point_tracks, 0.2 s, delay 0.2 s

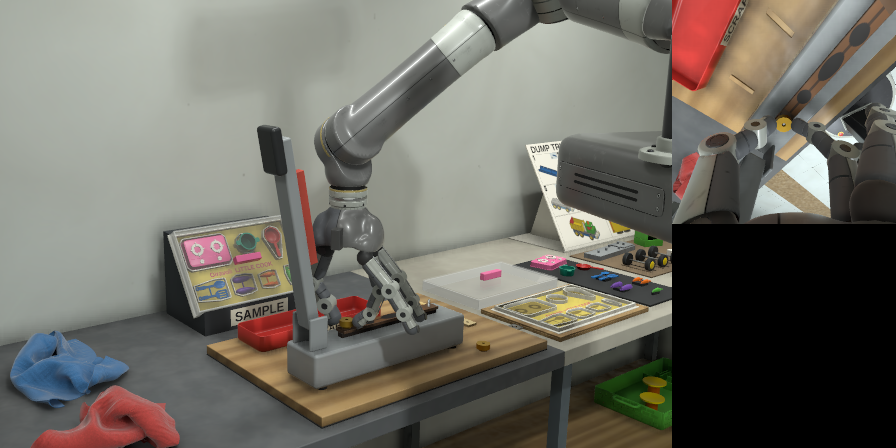R 17 142 1275, -1 97 23, 95 7 -29, 18, tips 0 -22 175, 30 111 168, 0 20 177, -30 111 167. Camera 543, 1 -97 -23
0: (346.6, 239.4, 1.248)
1: (334.3, 311.4, 1.281)
2: (357.5, 314.0, 1.270)
3: (0.000, -0.022, 0.175)
4: (0.030, 0.111, 0.168)
5: (0.000, 0.020, 0.177)
6: (-0.030, 0.111, 0.167)

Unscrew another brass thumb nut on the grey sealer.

0: (347.0, 239.3, 1.248)
1: (339.0, 313.2, 1.273)
2: (353.5, 312.2, 1.277)
3: (0.000, -0.014, 0.173)
4: (0.030, 0.100, 0.175)
5: (0.000, 0.008, 0.173)
6: (-0.030, 0.098, 0.175)
